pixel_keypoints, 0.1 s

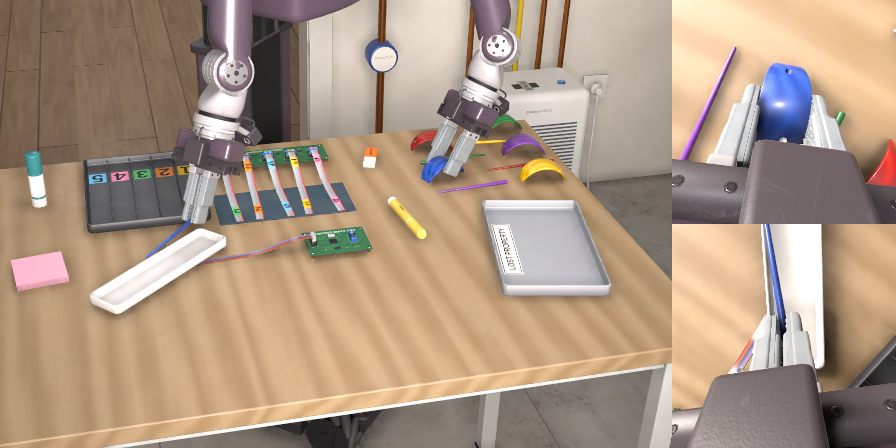R -215 -15 1616, -24 96 14, -87 -28 41, 6. L 191 -108 1880, -42 89 19, -55 -42 72, 39. Camera 879, 1 -86 -50

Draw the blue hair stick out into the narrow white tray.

R373375499358491498347486497 L636316500598401498614416502
